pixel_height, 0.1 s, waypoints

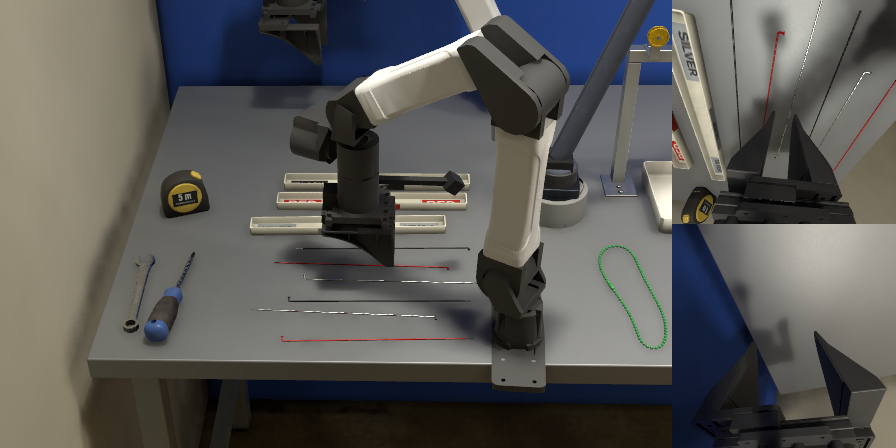R -54 894 1772, 2 100 -2, -11 -2 -99, 75. L 47 974 1278, -1 100 1, -7 1 -100, 24. Camera 1015, -2 58 81, 100 3 0

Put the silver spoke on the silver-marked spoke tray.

L388254040500500500501
